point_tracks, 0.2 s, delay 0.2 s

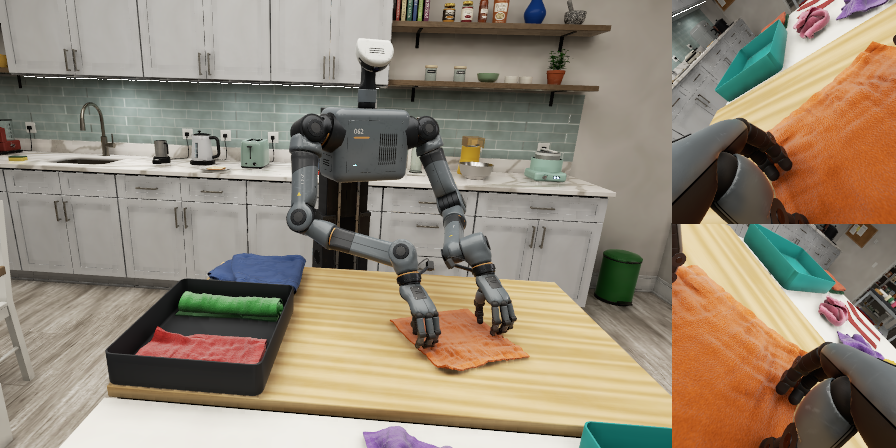R 227 294 1098, -3 96 26, 35 26 -90, 47, tips 17 15 124, 26 78 125, 6 78 125, -15 78 121. L 422 279 1161, -1 96 26, -34 -25 90, 47, tips 17 -15 124, 26 -78 125, 6 -78 125, -15 -78 121. Base. Camera 1388, 3 -96 -28
0: (425.5, 292.8, 1.067)
1: (414.7, 328.6, 1.128)
2: (428.2, 341.3, 1.068)
3: (0.017, 0.015, 0.124)
4: (0.026, 0.078, 0.125)
5: (0.006, 0.078, 0.125)
6: (-0.015, 0.078, 0.121)
10: (491.8, 283.4, 1.130)
11: (479.2, 317.9, 1.192)
12: (495.4, 329.2, 1.131)
13: (0.017, -0.015, 0.124)
14: (0.026, -0.078, 0.125)
15: (0.006, -0.078, 0.125)
16: (-0.015, -0.078, 0.121)
base: (0.000, 0.000, 0.000)

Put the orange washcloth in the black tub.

0: (425.4, 293.7, 1.068)
1: (414.8, 329.5, 1.129)
2: (428.3, 342.2, 1.069)
4: (0.027, 0.079, 0.125)
10: (491.8, 284.3, 1.130)
11: (479.2, 318.8, 1.192)
12: (495.4, 330.1, 1.132)
13: (0.016, -0.015, 0.124)
